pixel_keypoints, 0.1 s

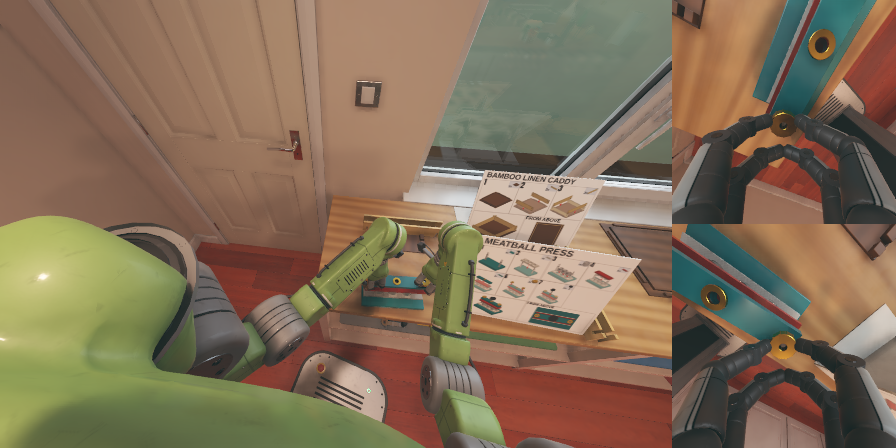R 301 197 725, 4 63 77, 85 -43 31, 23, tips 18 -20 147, 18 19 146, -18 5 141, -18 -5 141. L 104 180 736, -6 60 80, 34 77 -55, 22, tips 19 18 146, 18 -20 147, -18 -5 142, -18 6 142. Base. Camera 1612, 0 -59 -81

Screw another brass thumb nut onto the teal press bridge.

R604562501589593503595586498t500508498i500489497m500494498r500506498 L537555502532587506528576495t500495499i500508498m500503499r500496499 B500500500
